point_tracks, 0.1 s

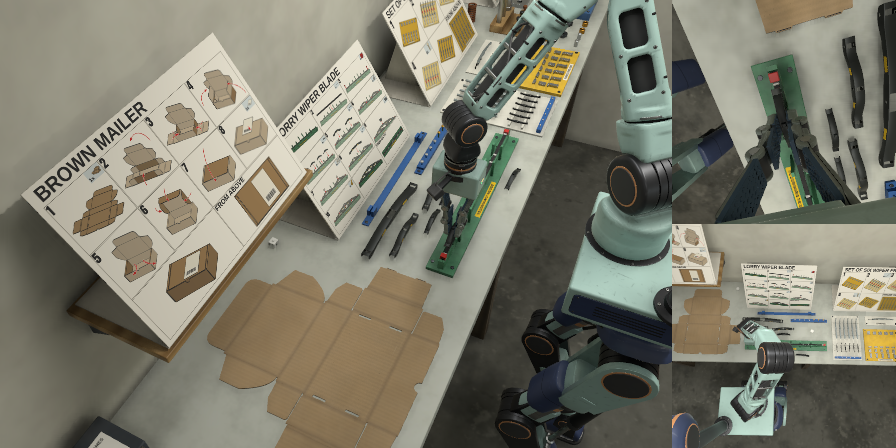R 257 5 1331, 7 68 73, -89 -29 36, 10. Base. Camera 1926, -7 -68 -73
0: (456.7, 185.3, 1.244)
1: (459.1, 227.2, 1.326)
2: (445.9, 223.2, 1.337)
base: (0.000, 0.000, 0.000)

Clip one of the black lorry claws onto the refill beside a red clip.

0: (456.6, 186.2, 1.246)
1: (456.8, 227.3, 1.329)
2: (448.0, 224.6, 1.337)
